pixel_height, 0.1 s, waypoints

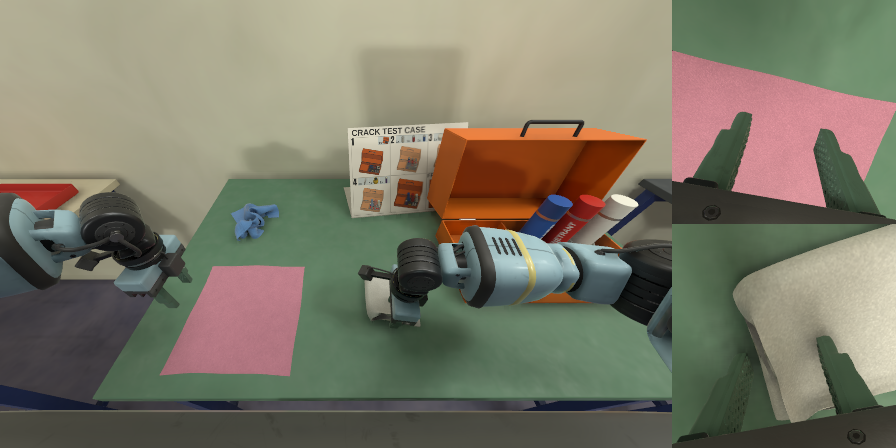R 139 527 242, -1 100 6, 12 -6 99, 50. L -344 445 251, 0 100 0, 1 0 100, 49. Base. Head 0 44. Camera 549, 0 70 72, 100 0 0

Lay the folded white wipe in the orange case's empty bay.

R392312012500500500500 L178289104499501501500 B500500500 E500500
